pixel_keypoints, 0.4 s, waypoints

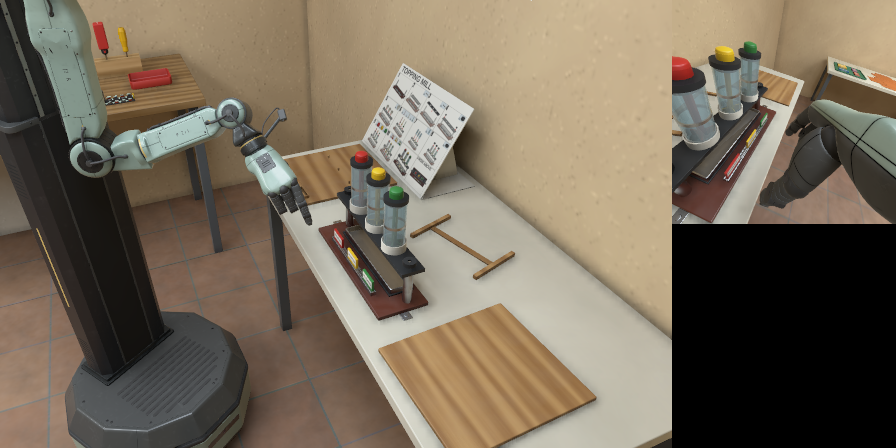R -90 -44 1329, 35 68 65, 38 53 -76, 69, tips 20 -4 149, 20 116 150, 8 52 89, -13 49 80. Base. Camera 898, -2 -82 -58

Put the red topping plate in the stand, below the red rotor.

done
